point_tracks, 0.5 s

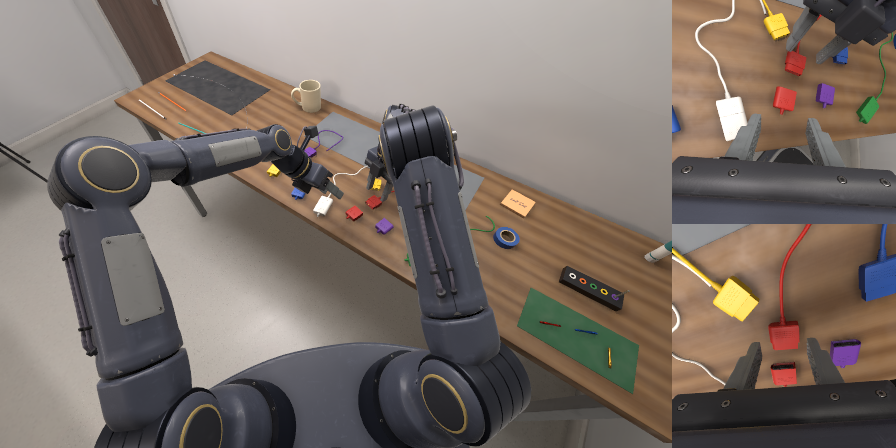R 122 -97 866, -14 66 74, 64 63 -44, 50. L -13 -87 783, 56 37 74, 68 31 -66, 50. Camera 710, 0 -57 -82
0: (387.2, 156.6, 0.778)
1: (368.1, 183.4, 0.882)
2: (384.6, 197.1, 0.851)
10: (301.1, 167.7, 0.694)
11: (339.0, 193.6, 0.760)
12: (321.6, 187.4, 0.806)

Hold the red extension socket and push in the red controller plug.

0: (391.2, 155.6, 0.787)
1: (368.4, 183.6, 0.883)
2: (384.8, 197.3, 0.852)
10: (334.2, 186.6, 0.727)
11: (359.1, 209.6, 0.816)
12: (342.6, 195.7, 0.849)
